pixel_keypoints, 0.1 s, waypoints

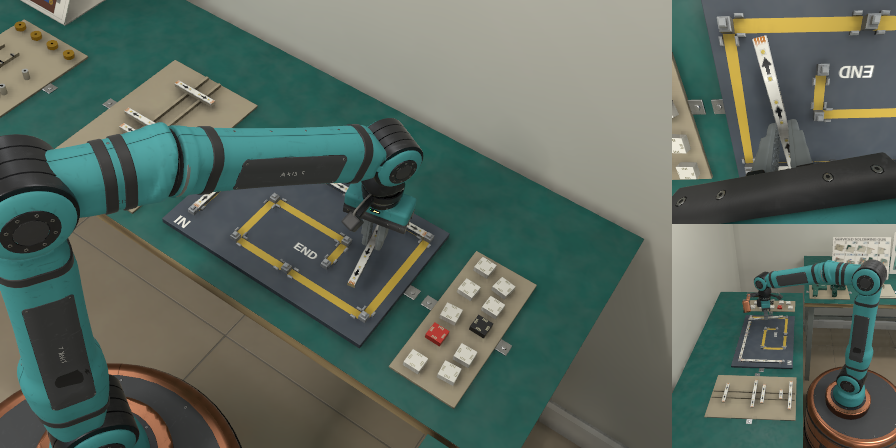R 65 28 1429, -7 62 78, -92 -35 19, 13. Camera 1179, 7 -63 -78

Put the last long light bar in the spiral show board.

R572496490567565490557557490
